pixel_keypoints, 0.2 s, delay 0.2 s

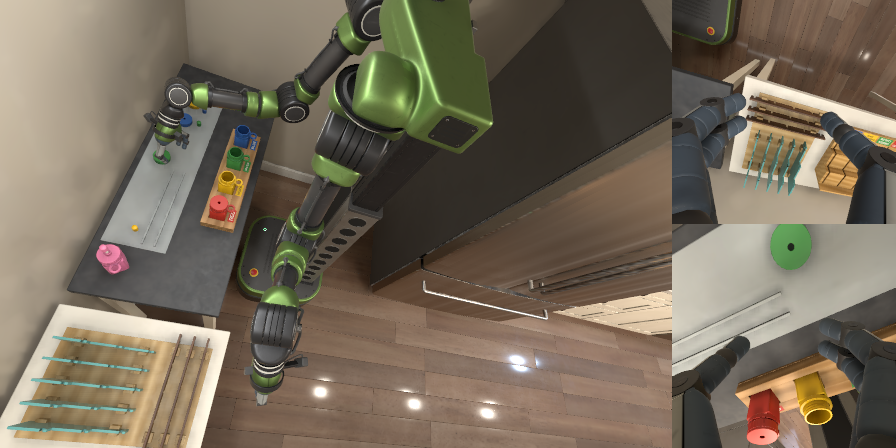R -560 -248 1100, -30 37 88, 43 -77 47, 64, tips 0 -41 145, 12 40 147, -12 40 146. L -177 336 735, -33 41 85, 8 91 -40, 70, tips 0 44 146, 12 -43 147, -12 -43 147. Base. Camera 2012, 33 -40 -85

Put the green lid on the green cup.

R316343533314390528331362531t500500500i500500500m500500500 L430714500423750498423682502t500500500i500500500m500500500 B500500500
